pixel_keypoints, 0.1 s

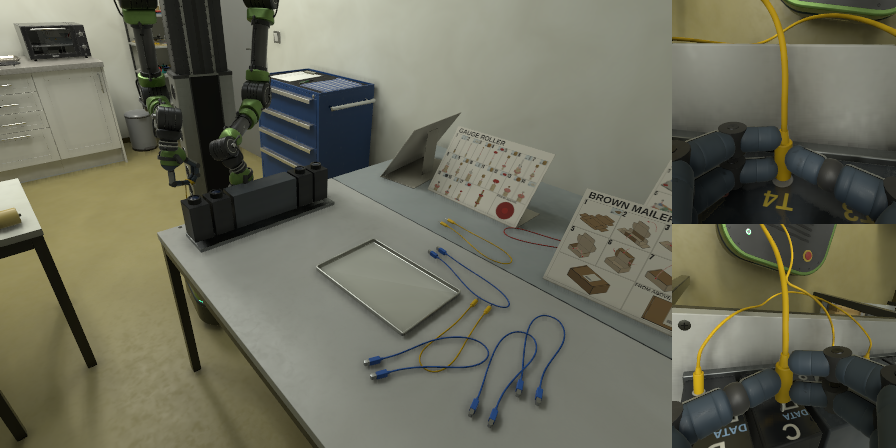R -518 -147 1401, 29 66 69, 54 -71 45, 4, tips 0 -11 128, 12 11 131, -12 10 131. L -365 -68 1495, -13 92 38, 81 -12 57, 3, tips 0 9 127, 12 -10 131, -12 -10 131. Base. Camera 1479, 3 -86 -51

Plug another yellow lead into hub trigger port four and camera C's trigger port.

R336399500354440502357436498t500503499i500497498m500498499 L406428496406473494403473499t500492495i500509495m500510495 B500500500
